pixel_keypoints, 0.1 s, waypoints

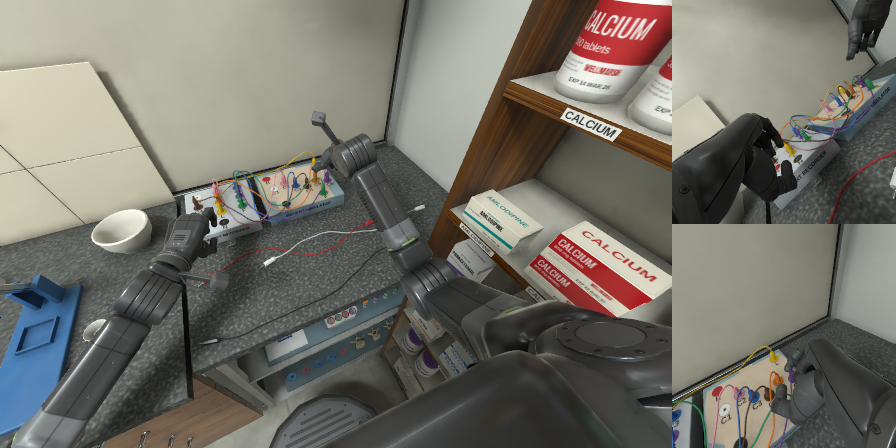R -49 -170 721, -62 26 74, 42 -68 60, 10, tips 18 29 106, 17 65 107, 7 43 74, -10 40 66, -22 40 59. L -286 20 608, -1 4 100, 1 100 -4, 11, tips 18 -29 106, 18 -66 108, 6 -44 74, -10 -40 66, -21 -39 60. Base. Camera 571, 0 -67 -74

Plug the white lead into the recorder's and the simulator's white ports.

R510378501478414497485404504t500499500i500500500m500500500r500500500l500500499 L376535512384537504385512501t500500500i500500500m500500500r500500500l501500499 B500500500
